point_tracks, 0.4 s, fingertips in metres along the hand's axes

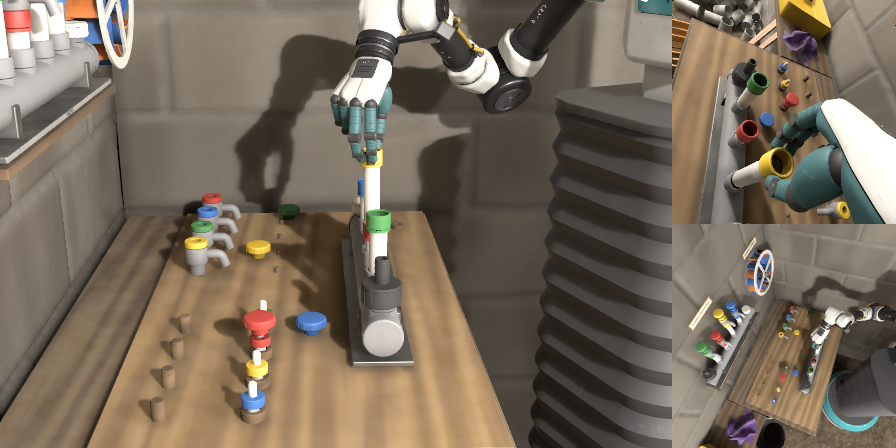R 53 -110 1278, 2 95 31, -40 29 -87, 25, tips 15 26 124, 25 65 126, 7 66 125, -10 43 56, -22 42 51. Base. Camera 552, 0 -94 -33
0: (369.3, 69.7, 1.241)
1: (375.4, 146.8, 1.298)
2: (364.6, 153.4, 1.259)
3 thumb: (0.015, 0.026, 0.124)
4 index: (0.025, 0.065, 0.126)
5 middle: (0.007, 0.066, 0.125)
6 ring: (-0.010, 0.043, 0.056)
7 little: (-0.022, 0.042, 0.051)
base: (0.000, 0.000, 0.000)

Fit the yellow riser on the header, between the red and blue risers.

0: (371.4, 73.8, 1.244)
1: (374.0, 151.8, 1.294)
2: (366.9, 156.1, 1.268)
3 thumb: (0.018, 0.047, 0.118)
4 index: (0.022, 0.052, 0.122)
5 middle: (0.007, 0.057, 0.121)
